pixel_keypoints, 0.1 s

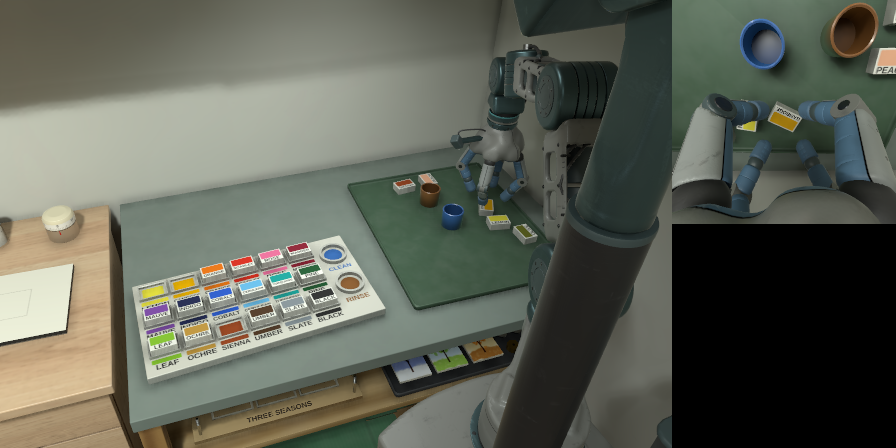R 331 -75 1248, -1 79 61, 46 -54 70, 54, tips 0 -37 157, 36 0 158, 0 36 158, -36 0 157. Base. Camera 774, 0 -79 -62

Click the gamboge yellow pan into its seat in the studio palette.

R661376503646462501657435504t500500500i500500500m500500500r501500500 B500500500
